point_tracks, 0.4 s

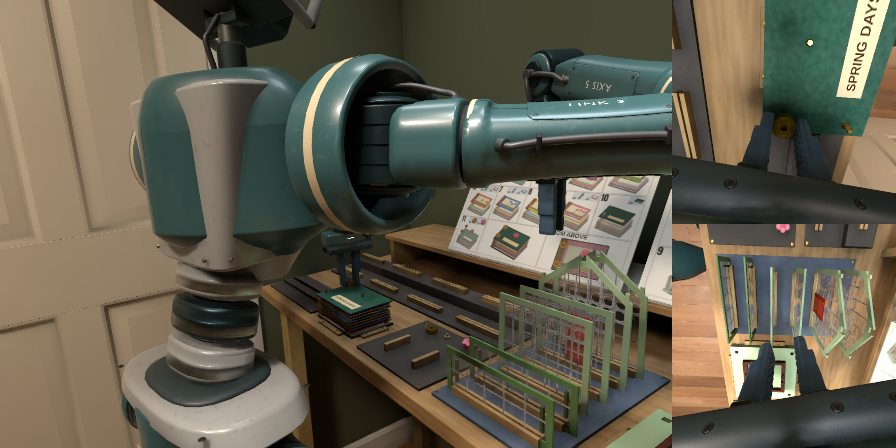R 312 0 627, 8 98 20, 70 -20 69, 22. L 33 132 1036, 8 98 20, -93 14 -35, 22. Base. Camera 409, -7 -98 -20
0: (552.4, 138.8, 0.603)
1: (545.4, 225.9, 0.613)
2: (555.7, 220.3, 0.642)
10: (345.0, 229.5, 1.012)
11: (340.5, 280.1, 1.029)
12: (356.6, 276.8, 1.043)
base: (0.000, 0.000, 0.000)

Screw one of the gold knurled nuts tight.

0: (552.3, 138.8, 0.604)
1: (545.3, 225.9, 0.613)
2: (555.6, 220.2, 0.642)
10: (344.8, 229.5, 1.013)
11: (344.9, 277.8, 1.043)
12: (352.3, 278.7, 1.032)
